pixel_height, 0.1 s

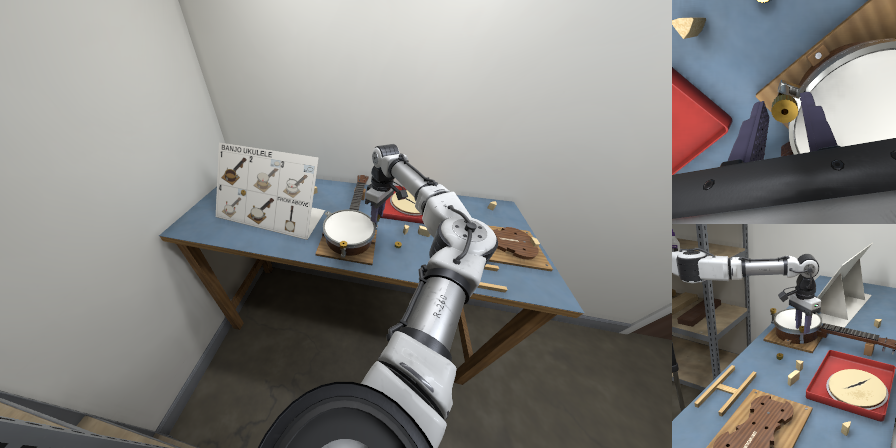R 148 510 625, 1 100 -1, -63 0 -77, 33. Base. Camera 605, 0 66 75, 100 0 0

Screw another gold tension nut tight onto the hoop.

R376215094500440500500 B500500500
